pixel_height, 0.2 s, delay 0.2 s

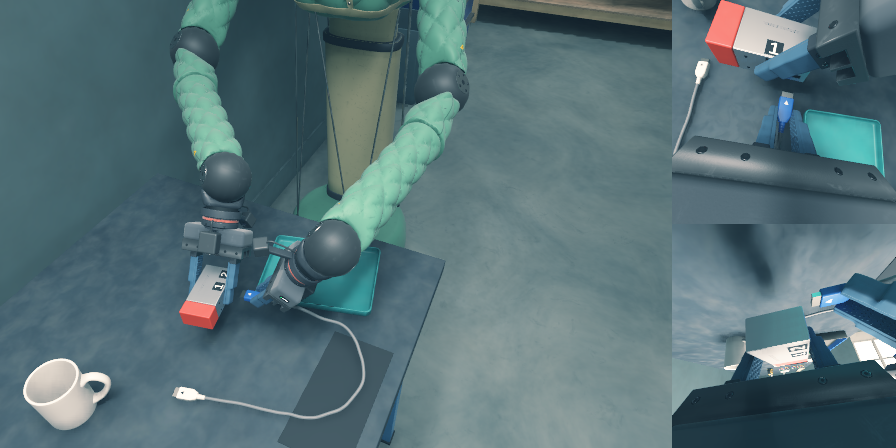R -224 668 530, -15 77 -62, 97 0 -23, 55. L -139 687 542, -64 76 16, 24 -1 97, 19. Camera 784, 0 69 73, 100 0 0

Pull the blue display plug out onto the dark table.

R210292116500500500490 L257312035500500501481
